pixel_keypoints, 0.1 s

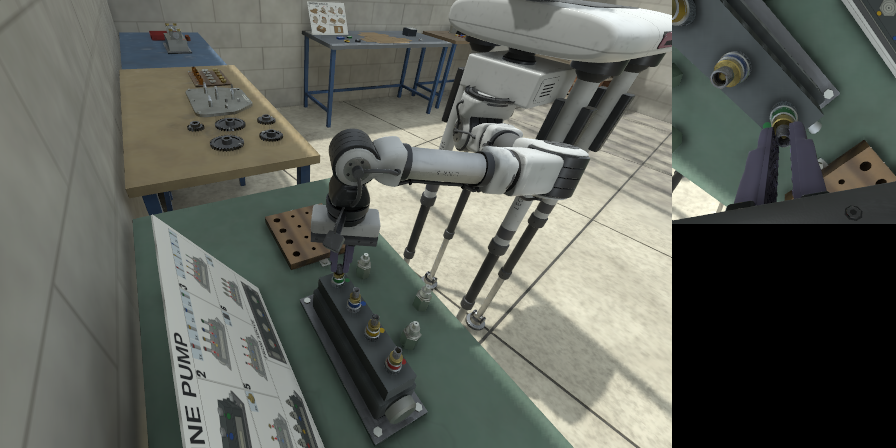R 8 76 595, -8 77 64, -100 -7 -3, 11. Base. Camera 596, 8 -77 -64

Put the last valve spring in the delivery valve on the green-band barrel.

R509484500521561501485557499
